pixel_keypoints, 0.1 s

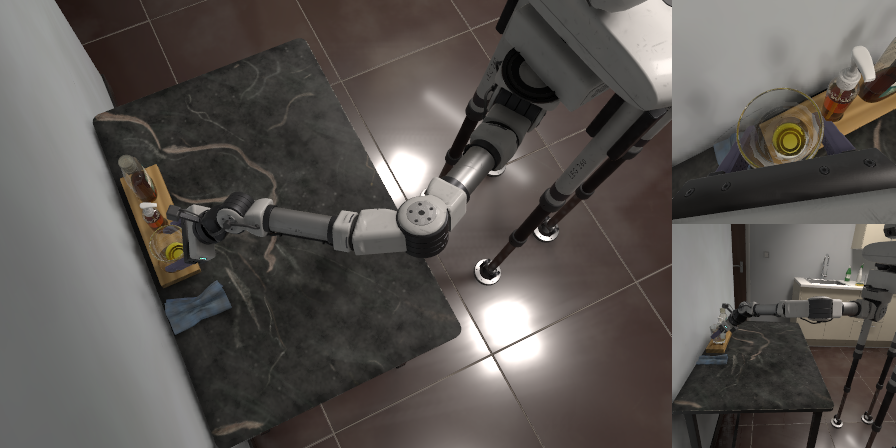R -358 54 1310, -74 34 58, -16 -93 34, 76. Base. Camera 2102, 2 -34 -94

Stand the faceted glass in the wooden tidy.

R365516507331568509331512507
